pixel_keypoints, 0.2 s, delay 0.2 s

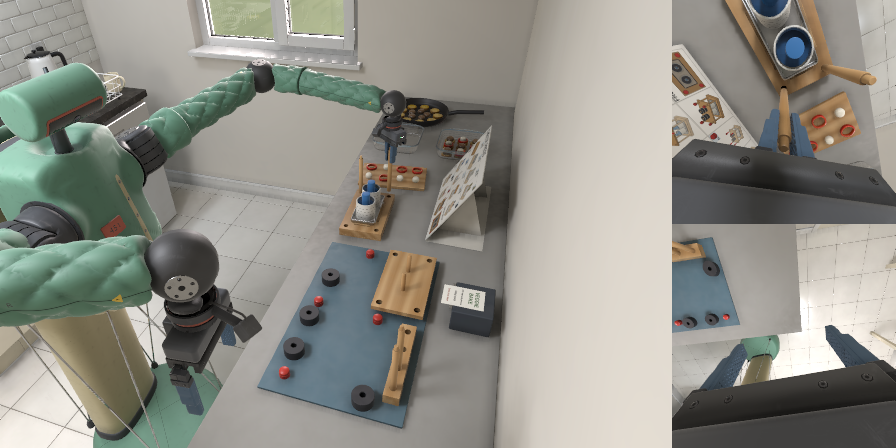R -182 216 698, 2 80 60, -21 59 -78, 110. L 197 -238 1714, 3 80 60, -54 -49 68, 15. Base. Camera 1900, -3 -80 -60

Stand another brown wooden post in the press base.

R361634500 L554363508551406505555411510 B500500500
